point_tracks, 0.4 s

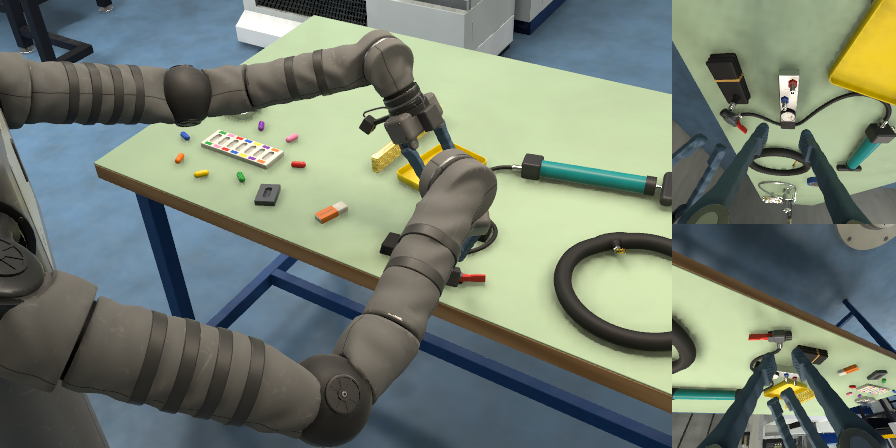R 174 42 1257, 7 36 93, -99 10 3, 25. L 197 -61 1369, 48 83 28, 62 -55 56, 48. Camera 915, -8 -78 -63
0: (450.2, 222.1, 1.145)
1: (459.4, 248.4, 1.256)
2: (430.9, 251.1, 1.258)
10: (418.1, 127.5, 1.335)
11: (460.3, 177.3, 1.388)
12: (439.0, 198.4, 1.350)

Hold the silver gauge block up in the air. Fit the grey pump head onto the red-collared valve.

0: (448.9, 232.0, 1.182)
1: (462.2, 256.1, 1.291)
2: (434.2, 255.5, 1.297)
10: (430.4, 147.6, 1.344)
11: (472.1, 193.7, 1.402)
12: (457.5, 215.1, 1.360)
